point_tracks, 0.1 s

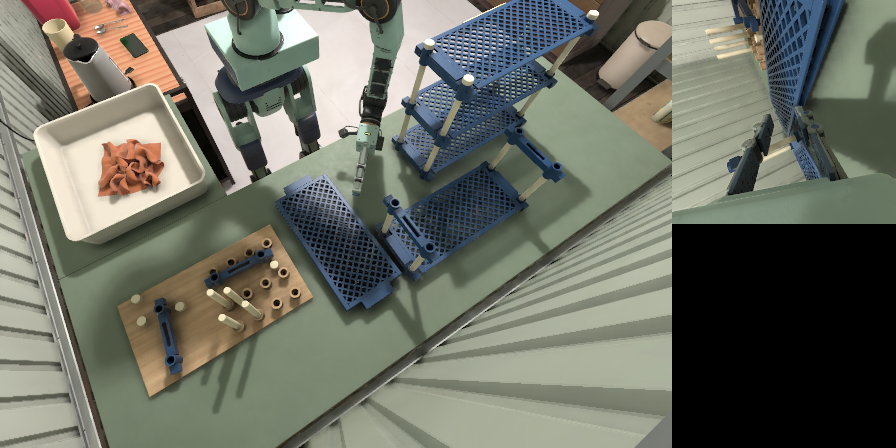R 65 -111 1009, -20 98 -7, 6 9 99, 40. Base. Camera 1738, 1 -41 -91
0: (364.1, 148.4, 1.018)
1: (356.5, 184.5, 0.979)
2: (356.4, 188.4, 1.039)
base: (0.000, 0.000, 0.000)

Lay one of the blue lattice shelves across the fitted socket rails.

0: (362.8, 150.3, 1.024)
1: (355.5, 186.4, 0.986)
2: (355.5, 190.0, 1.046)
